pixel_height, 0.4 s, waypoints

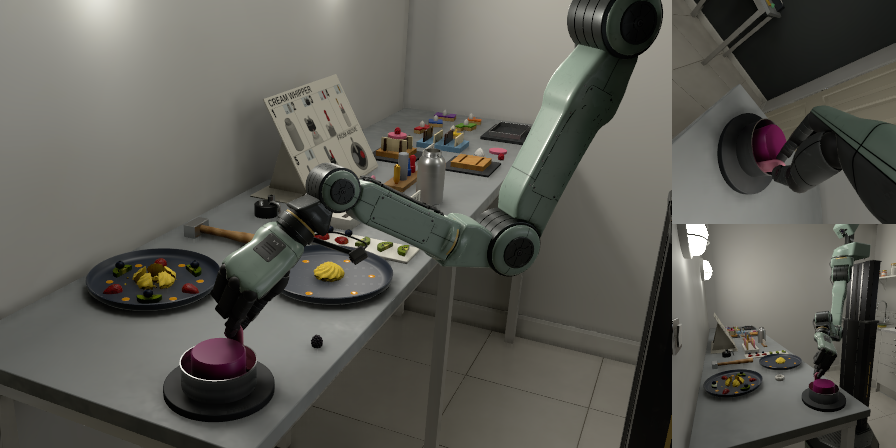R -138 581 1053, -41 90 16, -53 -9 -84, 1, tips 19 40 149, 22 66 151, 8 53 78, -13 50 70. Base. Camera 672, 1 36 93, 100 -3 0

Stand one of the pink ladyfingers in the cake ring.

R235324091500500500506t500495500i499506500m500500501r500500501 B500500500
